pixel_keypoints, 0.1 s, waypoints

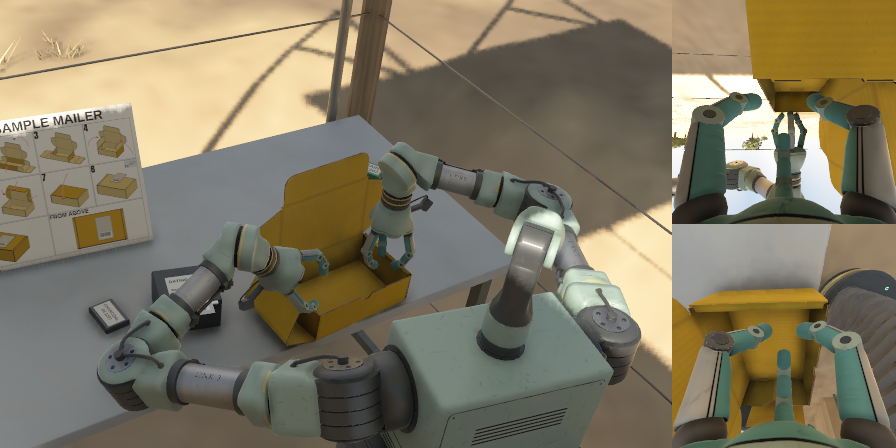R 100 73 1862, -12 78 62, 9 63 -77, 33, tips 0 -24 147, 21 13 147, -21 12 146. L -52 118 1721, 48 34 81, -84 -10 54, 59, tips 0 38 147, 32 -18 147, -33 -19 147. Base. Camera 1291, 12 -78 -62

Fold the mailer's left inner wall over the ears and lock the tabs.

R547518516537572514539594517t500500500i501501501m500500500 L440561499457586498488593501t500500500i499499500m500500500 B500500500
